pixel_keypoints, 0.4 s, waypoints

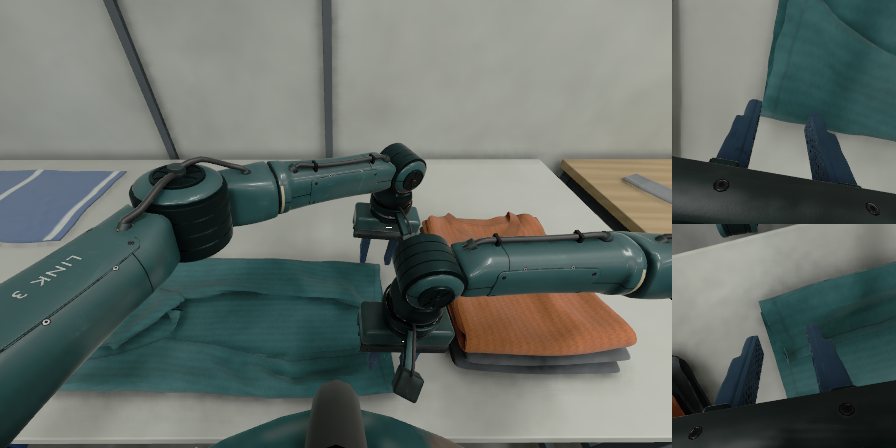R 79 205 441, -7 75 66, -100 -4 -6, 39. L 80 66 591, -9 73 68, -100 -8 -5, 39. Base. Head 0 42. Camera 1333, 0 -74 -67

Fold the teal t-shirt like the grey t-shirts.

R568669587568724572533723573 L549511570524569560550571561 B500500500 E500499
